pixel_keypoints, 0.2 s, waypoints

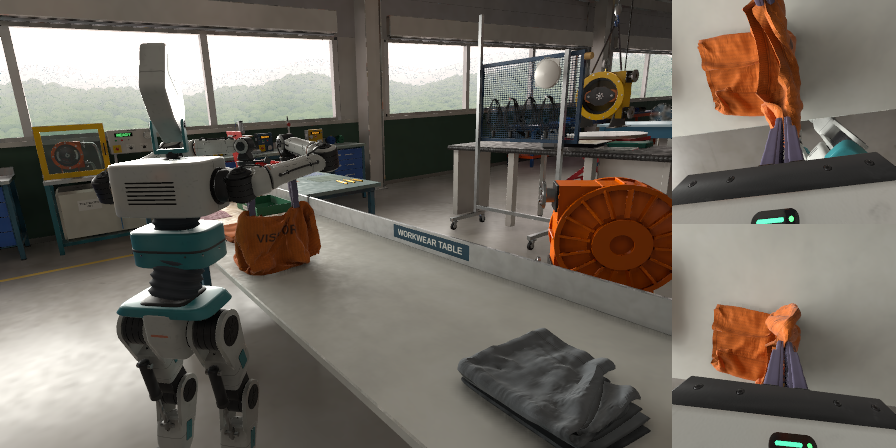R -169 -81 1764, 11 95 29, 54 18 -82, 3. L -330 -46 1667, 6 97 25, 54 19 -82, 3. Base. Camera 1417, -5 -97 -25

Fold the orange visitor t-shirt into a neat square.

R455427501457469498459470504 L412436500417482497413480503 B500500496
